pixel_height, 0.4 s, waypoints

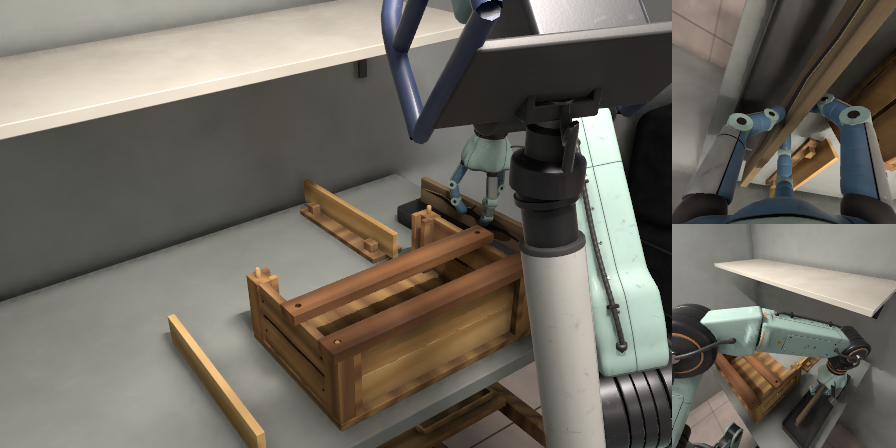R 243 604 1144, -7 100 -4, -83 -8 -56, 32, tips 0 -7 147, 28 16 147, -28 17 147. Base. Camera 687, -2 48 88, 100 4 0

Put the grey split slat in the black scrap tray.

R479218064501501499485t500509495i497492498m502494499 B500500500
